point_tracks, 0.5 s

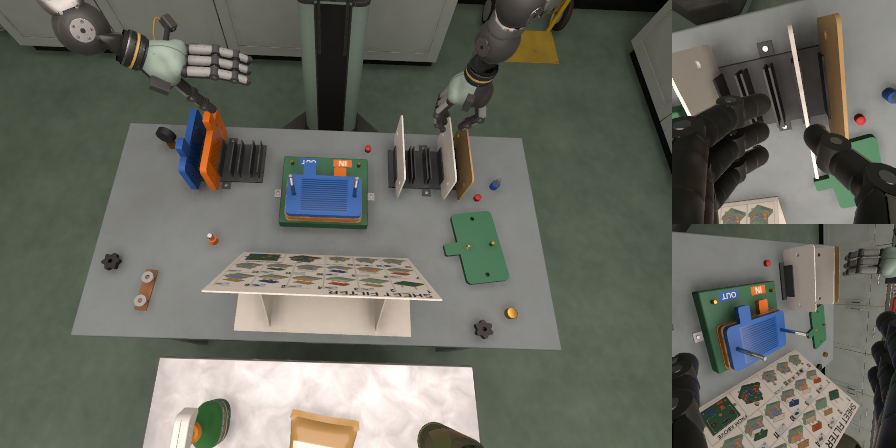R -218 -263 717, 75 17 64, 66 -25 -71, 126, tips 0 -76 145, 23 74 147, 0 74 147, -23 74 147. L 280 -244 876, -4 37 93, 95 31 -8, 25, tips 0 24 145, 23 -19 147, 0 -19 147, -23 -18 147. Base. Camera 906, 3 -37 -93
0: (158.8, 60.8, 0.641)
1: (208.2, 106.0, 0.769)
2: (241.6, 68.0, 0.666)
3: (0.000, -0.076, 0.145)
4: (0.023, 0.074, 0.147)
5: (0.000, 0.074, 0.147)
6: (-0.023, 0.074, 0.147)
10: (471.7, 84.8, 0.765)
11: (461.4, 123.6, 0.875)
12: (442.9, 118.2, 0.878)
13: (0.000, 0.024, 0.145)
14: (0.023, -0.019, 0.147)
15: (0.000, -0.019, 0.147)
16: (-0.023, -0.018, 0.147)
base: (0.000, 0.000, 0.000)

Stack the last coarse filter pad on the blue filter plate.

0: (159.0, 60.6, 0.640)
1: (208.4, 105.8, 0.769)
2: (241.8, 67.8, 0.665)
4: (0.023, 0.073, 0.147)
10: (491.0, 85.7, 0.809)
11: (478.8, 120.3, 0.921)
12: (462.7, 119.5, 0.920)
13: (0.000, 0.021, 0.145)
14: (0.023, -0.018, 0.146)
15: (0.000, -0.018, 0.147)
